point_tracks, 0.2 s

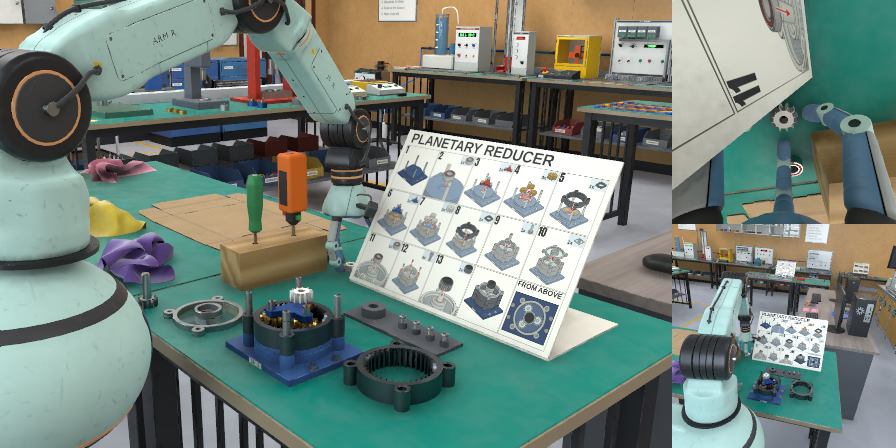R 25 70 1345, 3 98 22, -100 2 5, 49, tips 0 -32 146, 28 16 146, -29 16 146. Base. Camera 452, 0 -96 -27
0: (346.5, 197.8, 1.318)
1: (366.0, 259.2, 1.343)
2: (329.8, 259.7, 1.346)
3: (0.000, -0.032, 0.146)
4: (0.028, 0.016, 0.146)
5: (-0.029, 0.016, 0.146)
base: (0.000, 0.000, 0.000)

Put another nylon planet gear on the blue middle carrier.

0: (346.2, 199.7, 1.319)
1: (365.7, 261.0, 1.344)
2: (329.7, 261.6, 1.348)
3: (0.000, -0.033, 0.146)
4: (0.027, 0.017, 0.146)
5: (-0.028, 0.016, 0.146)
